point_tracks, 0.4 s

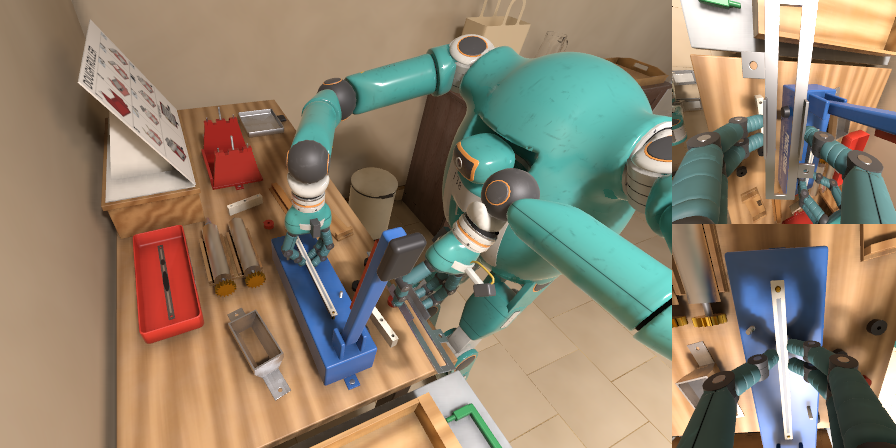R -58 71 750, -5 74 67, 92 -23 33, 7, tips 0 -14 145, 12 10 147, -12 11 146. L 129 127 613, -46 71 53, -81 -9 -59, 39, tips 0 28 145, 12 -27 146, -12 -27 147. Base. Camera 654, 7 -74 -67
0: (307.2, 213.4, 0.670)
1: (300.9, 258.7, 0.746)
2: (313.1, 255.4, 0.755)
3: (0.000, -0.014, 0.145)
4: (0.012, 0.010, 0.147)
5: (-0.012, 0.011, 0.146)
10: (455.2, 250.4, 0.549)
11: (398.3, 298.3, 0.596)
12: (421.7, 297.0, 0.630)
13: (0.000, 0.028, 0.145)
14: (0.012, -0.027, 0.146)
15: (-0.012, -0.027, 0.147)
base: (0.000, 0.000, 0.000)

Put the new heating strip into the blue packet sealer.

0: (307.1, 215.8, 0.674)
1: (302.4, 260.2, 0.751)
2: (311.4, 257.7, 0.758)
3: (0.000, -0.002, 0.140)
4: (0.012, 0.000, 0.143)
5: (-0.012, 0.002, 0.143)
10: (455.4, 250.0, 0.549)
11: (401.5, 297.9, 0.599)
12: (419.1, 296.9, 0.625)
13: (0.000, 0.011, 0.140)
14: (0.012, -0.014, 0.142)
15: (-0.012, -0.014, 0.143)
